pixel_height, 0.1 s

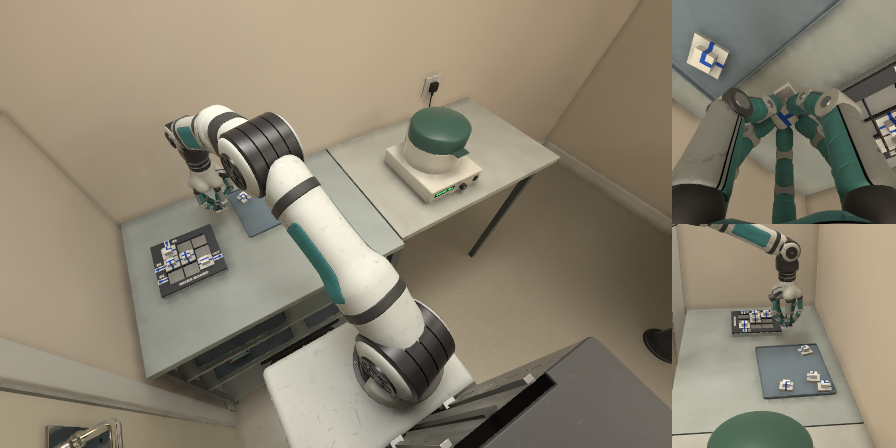R -367 696 608, 0 100 0, -87 0 -50, 21, tips 0 -17 147, 16 -5 146, 11 16 146, -11 16 146, -16 -5 147. Base. Camera 790, 0 80 60, 100 0 0

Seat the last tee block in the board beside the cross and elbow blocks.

R201212093500500500485t500511494i487504493m493488493r505488493l515504491
